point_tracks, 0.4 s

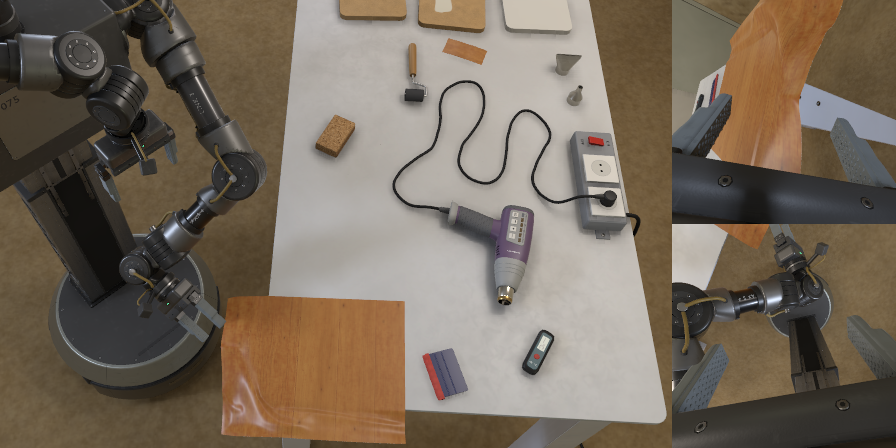R -338 -86 1255, -5 50 87, -73 57 -37, 110. L -279 233 1588, 72 69 10, -50 42 76, 92. Camera 1543, 5 -50 -87
0: (128.7, 132.5, 1.151)
1: (172.9, 154.2, 1.278)
2: (111.1, 194.6, 1.231)
10: (169.3, 291.3, 1.577)
11: (200.5, 335.5, 1.631)
12: (219.1, 319.8, 1.546)

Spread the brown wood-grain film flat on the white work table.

0: (128.7, 133.0, 1.150)
1: (173.0, 154.6, 1.278)
2: (111.2, 195.1, 1.231)
10: (184.9, 320.0, 1.584)
11: (220.9, 359.0, 1.635)
12: (235.1, 346.2, 1.557)
